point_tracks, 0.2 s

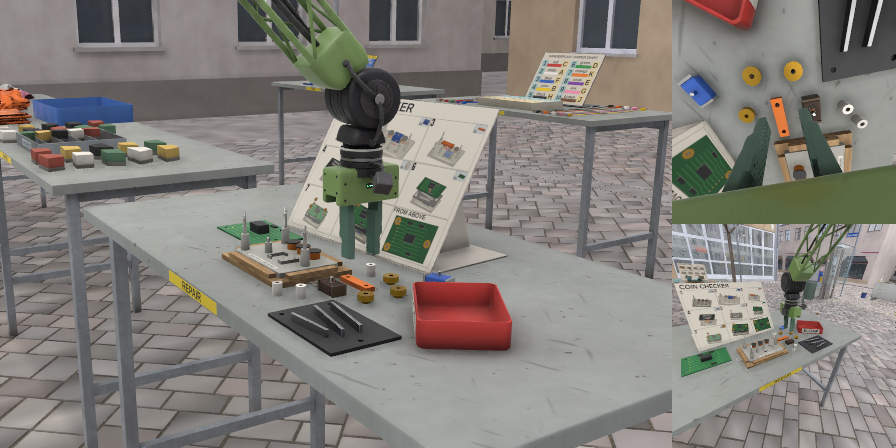R 38 48 1216, 0 97 24, -81 14 -56, 37. Base. Camera 1245, 0 -97 -24
0: (360.3, 177.4, 1.188)
1: (374.2, 251.5, 1.233)
2: (344.7, 257.4, 1.200)
base: (0.000, 0.000, 0.000)

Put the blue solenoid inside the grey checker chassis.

0: (396.4, 174.9, 1.198)
1: (407.9, 248.1, 1.245)
2: (381.7, 254.6, 1.209)
